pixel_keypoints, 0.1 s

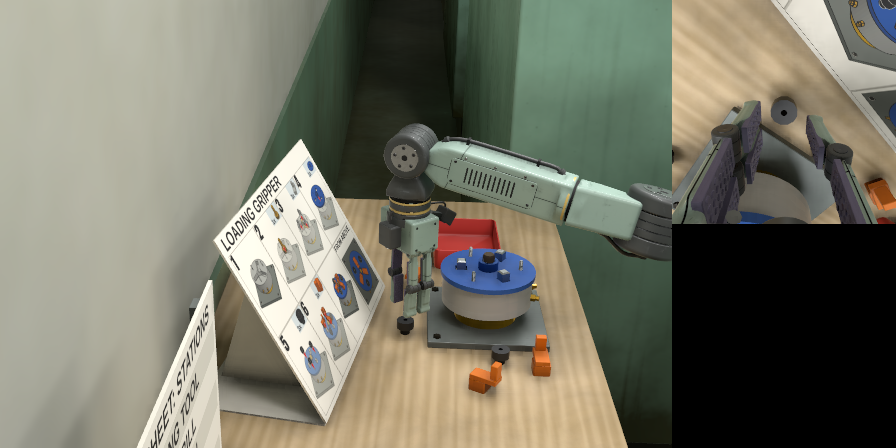R 112 116 1549, 0 92 40, -54 -33 77, 39. Base. Camera 1656, 0 -92 -40

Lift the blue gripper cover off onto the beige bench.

R580458489588574489567554490 B500500500
